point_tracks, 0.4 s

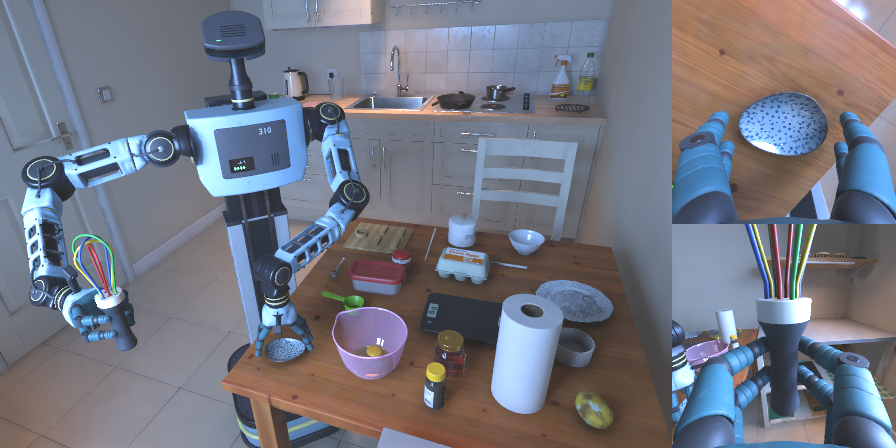R -420 185 817, 87 17 -46, -49 42 -76, 21, tips 19 -19 130, 19 19 130, -19 19 130, -19 -19 130. L -132 306 1084, 6 89 45, -99 10 -6, 112, tips 19 66 131, 19 -66 131, -19 -66 131, -19 67 131. Base. Camera 788, -7 -89 -45
0: (80.1, 302.9, 0.872)
1: (126.2, 312.8, 0.832)
2: (107.4, 325.5, 0.801)
3: (0.019, -0.019, 0.130)
4: (0.019, 0.019, 0.130)
5: (-0.019, 0.019, 0.130)
6: (-0.019, -0.019, 0.130)
10: (277.5, 305.0, 1.030)
11: (257.4, 345.6, 1.080)
12: (309.0, 339.8, 1.088)
13: (0.019, 0.066, 0.131)
14: (0.019, -0.066, 0.131)
15: (-0.019, -0.066, 0.131)
16: (-0.019, 0.067, 0.131)
base: (0.000, 0.000, 0.000)

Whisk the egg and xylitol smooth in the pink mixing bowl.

0: (80.1, 302.7, 0.872)
1: (122.9, 314.8, 0.827)
2: (111.0, 322.9, 0.807)
3: (0.019, 0.009, 0.116)
4: (0.019, -0.025, 0.097)
5: (-0.018, -0.025, 0.098)
6: (-0.019, 0.025, 0.100)
10: (277.1, 273.7, 0.992)
11: (256.4, 317.3, 1.042)
12: (309.8, 311.5, 1.049)
13: (0.019, 0.066, 0.132)
14: (0.019, -0.067, 0.131)
15: (-0.019, -0.066, 0.132)
